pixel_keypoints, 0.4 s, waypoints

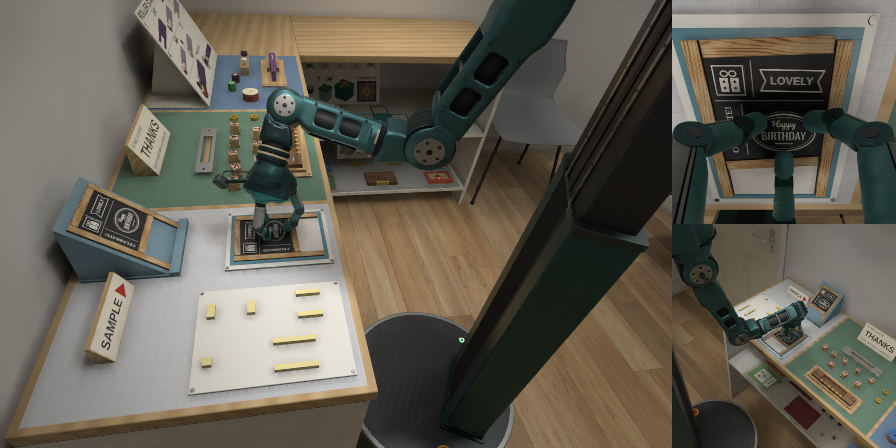R -132 4 836, -7 73 68, 36 -62 70, 38, tips 0 -26 152, 25 14 152, -24 14 153. Base. Camera 1456, 7 -73 -68

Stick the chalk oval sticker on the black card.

R434433501429517498444488503t500495500i502501500m497501500 B500500500
